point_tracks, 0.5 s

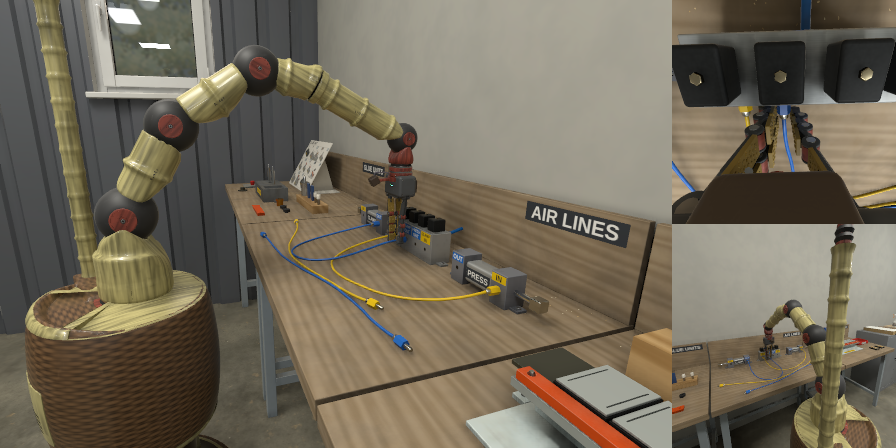R 179 35 1120, 0 97 25, 34 24 -91, 16. Base. Camera 365, 0 -97 -25
0: (398.4, 194.4, 1.089)
1: (393.6, 233.5, 1.136)
2: (399.6, 236.8, 1.103)
base: (0.000, 0.000, 0.000)

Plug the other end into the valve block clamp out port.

0: (401.7, 193.1, 1.093)
1: (399.3, 232.7, 1.133)
2: (402.7, 234.5, 1.115)
